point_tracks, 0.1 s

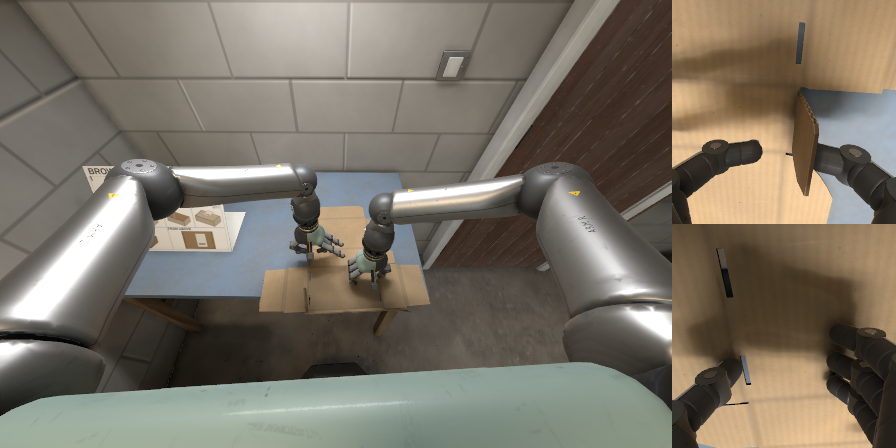R 104 168 740, -1 60 80, -100 3 -3, 65, tips 0 -42 145, 23 42 146, 0 41 146, -23 41 146. L -81 96 765, -1 62 78, -100 2 -3, 30, tips 0 25 129, 23 -102 130, 0 -23 130, -23 -100 131. Base. Head -3 52. Camera 707, 0 -62 -79
0: (371.4, 256.4, 0.644)
1: (379.2, 273.5, 0.742)
2: (353.5, 274.4, 0.739)
3: (0.000, -0.042, 0.145)
4: (0.023, 0.042, 0.146)
5: (0.000, 0.041, 0.146)
6: (-0.023, 0.041, 0.146)
10: (308.2, 230.1, 0.672)
11: (303.9, 251.4, 0.765)
12: (318.6, 251.0, 0.766)
13: (0.000, 0.025, 0.129)
14: (0.023, -0.102, 0.130)
15: (0.000, -0.023, 0.130)
16: (-0.023, -0.100, 0.131)
base: (0.000, 0.000, 0.000)
head: (-0.054, 0.906)

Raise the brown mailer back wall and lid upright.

0: (371.3, 260.2, 0.657)
1: (379.8, 276.0, 0.756)
2: (352.7, 276.8, 0.753)
3: (0.000, -0.048, 0.146)
4: (0.023, 0.058, 0.148)
6: (-0.023, 0.041, 0.147)
10: (306.4, 229.7, 0.673)
11: (303.3, 251.0, 0.766)
12: (315.9, 250.7, 0.768)
13: (0.000, 0.020, 0.129)
15: (0.000, -0.018, 0.130)
16: (-0.023, -0.103, 0.129)
head: (-0.057, 0.904)
